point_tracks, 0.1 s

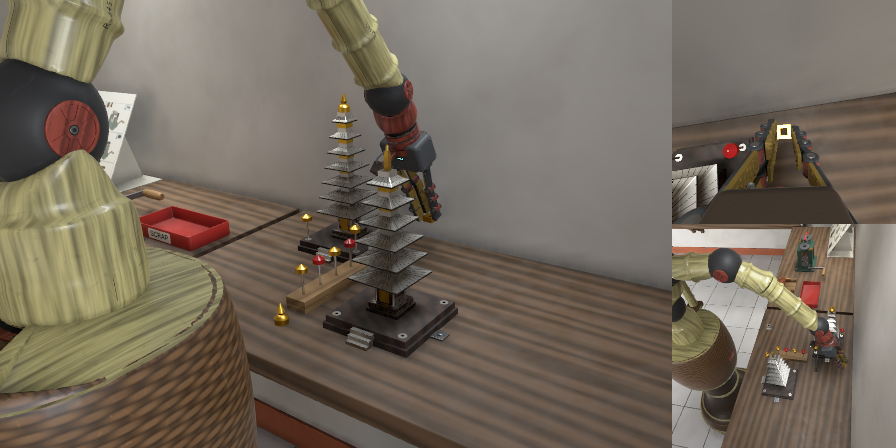R 187 -30 1263, 34 73 60, 71 22 -67, 21. Base. Camera 514, -5 -93 -35
0: (411.2, 161.6, 1.191)
1: (418.9, 206.1, 1.276)
2: (435.2, 210.2, 1.249)
base: (0.000, 0.000, 0.000)

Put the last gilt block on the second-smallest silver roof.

0: (404.0, 145.5, 1.160)
1: (420.3, 194.3, 1.232)
2: (427.2, 196.6, 1.216)
